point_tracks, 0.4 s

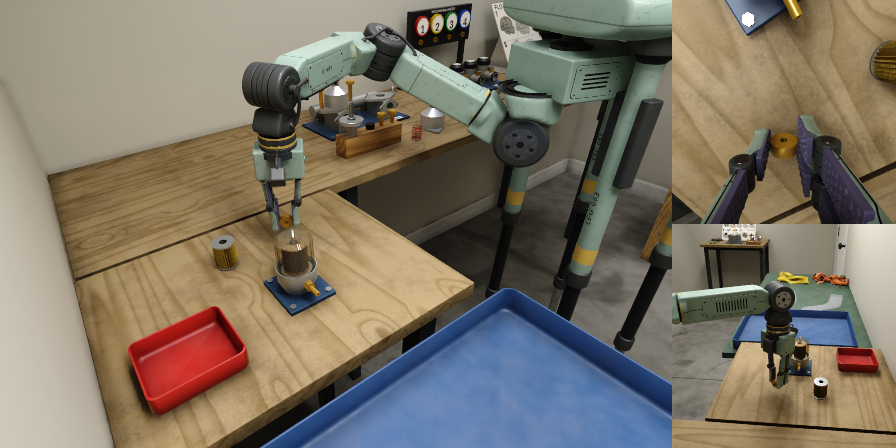R -96 -14 788, 1 81 59, -100 5 -5, 24. Base. Camera 463, -5 -84 -54
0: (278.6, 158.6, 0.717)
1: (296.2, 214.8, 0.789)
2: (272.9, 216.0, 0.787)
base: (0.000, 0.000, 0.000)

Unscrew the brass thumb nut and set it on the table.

0: (280.6, 153.0, 0.729)
1: (289.6, 217.1, 0.775)
2: (271.3, 215.3, 0.778)
